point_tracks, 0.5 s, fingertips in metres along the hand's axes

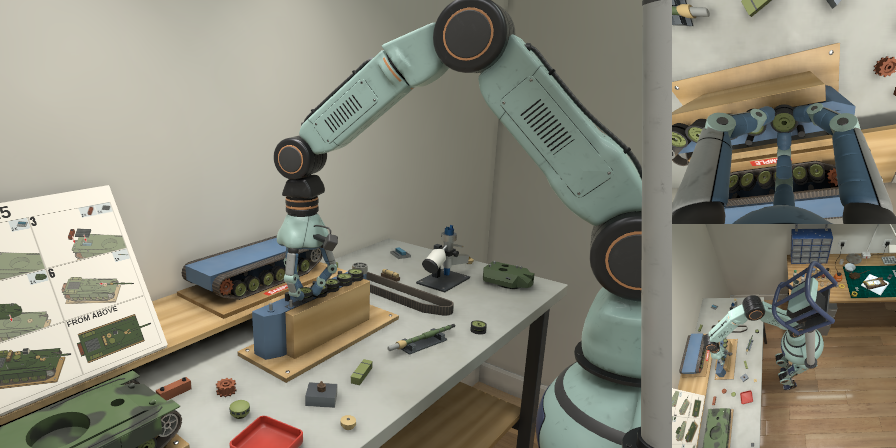R -59 123 1017, 1 96 27, -100 4 -9, 24, tips 0 -20 145, 18 10 145, -17 10 145. Base. Camera 530, 0 -96 -28
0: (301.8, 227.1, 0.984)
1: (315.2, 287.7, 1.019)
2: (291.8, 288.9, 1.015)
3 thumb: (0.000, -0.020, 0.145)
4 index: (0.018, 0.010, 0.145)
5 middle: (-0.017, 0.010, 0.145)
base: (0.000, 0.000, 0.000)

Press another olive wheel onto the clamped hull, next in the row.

0: (301.8, 236.7, 0.990)
1: (315.3, 296.8, 1.024)
2: (291.8, 297.9, 1.020)
3 thumb: (0.000, 0.012, 0.124)
4 index: (-0.022, -0.012, 0.109)
5 middle: (0.022, -0.012, 0.111)
